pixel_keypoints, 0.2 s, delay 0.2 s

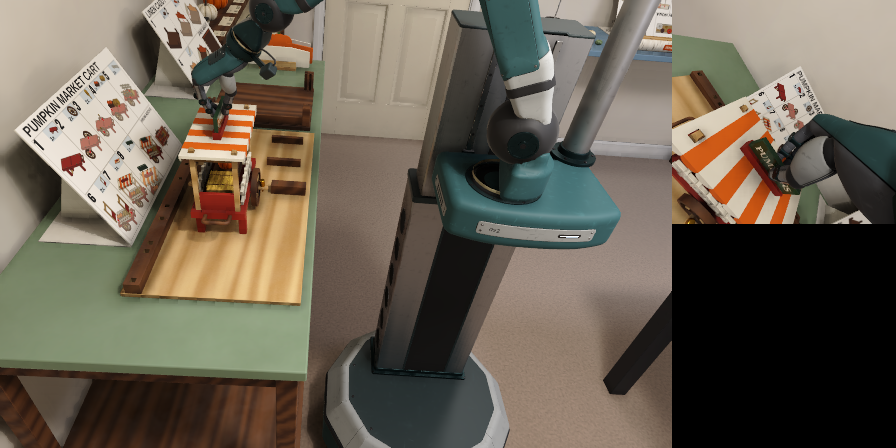R -233 -229 939, -7 57 82, -99 2 -10, 5, tips 15 36 125, 21 57 126, 3 55 126. Base. Camera 1501, 8 -77 -63

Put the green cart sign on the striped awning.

R374251501393328501372328500t500493499i500508499m500509499 B500500500
